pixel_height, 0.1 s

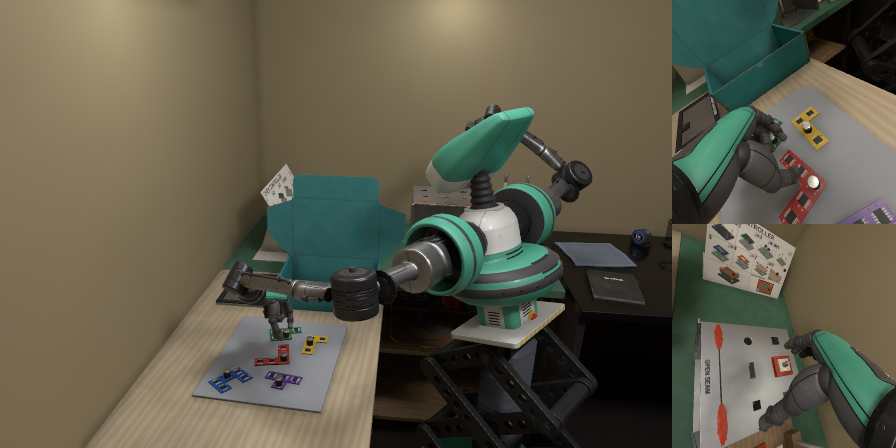R 421 471 1848, 0 100 0, -72 0 70, 96, tips 15 -12 123, 21 106 124, 4 106 125, -13 107 122, -28 104 102. L -126 754 1256, 25 96 -9, -36 1 -93, 26, tips 15 -19 124, 15 -75 125, 6 -44 74, -10 -40 66, -21 -39 60. Base. Camera 828, 0 34 94, 100 -1 0

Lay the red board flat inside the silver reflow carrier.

R456168357 L282340063496525494501t500500500i500500500m500500500r500500500l500500500 B500500500
